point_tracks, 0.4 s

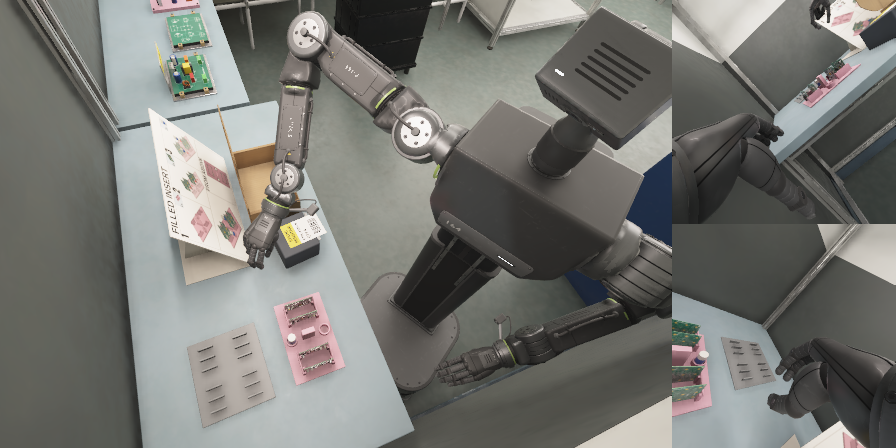R -172 83 847, -20 71 68, -42 56 -71, 25, tips 12 21 104, 20 58 105, 5 58 105, -8 34 55, -18 33 50. L 289 357 899, -51 53 68, 81 2 59, 81, tips 13 10 103, 18 -89 104, 3 -90 105, -11 -90 102, -24 -88 86. Base. Camera 1839, 7 -50 -86
0: (265.8, 221.9, 0.766)
1: (267.6, 252.2, 0.863)
2: (257.0, 264.1, 0.832)
3: (0.012, 0.021, 0.104)
4: (0.020, 0.058, 0.105)
5: (0.005, 0.058, 0.105)
6: (-0.008, 0.034, 0.055)
7: (-0.018, 0.033, 0.050)
10: (488.5, 351.5, 0.818)
11: (462.2, 361.1, 0.929)
12: (437.4, 369.5, 0.870)
13: (0.013, 0.010, 0.103)
14: (0.018, -0.089, 0.104)
15: (0.003, -0.090, 0.105)
16: (-0.011, -0.090, 0.102)
17: (-0.024, -0.088, 0.086)
base: (0.000, 0.000, 0.000)

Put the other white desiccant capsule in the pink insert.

0: (222.6, 186.6, 0.745)
1: (233.9, 216.4, 0.851)
2: (222.6, 229.3, 0.823)
6: (-0.008, 0.034, 0.056)
10: (488.6, 351.3, 0.818)
11: (462.2, 360.9, 0.929)
12: (437.4, 369.3, 0.870)
